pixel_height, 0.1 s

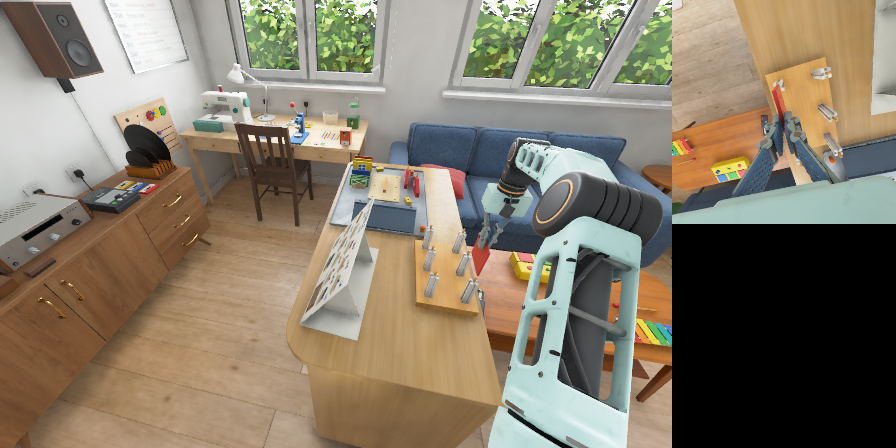R 446 550 586, -1 100 -1, -98 0 22, 5. Base. Camera 810, 0 63 77, 100 0 0

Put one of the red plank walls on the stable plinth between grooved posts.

R484241259500500500496
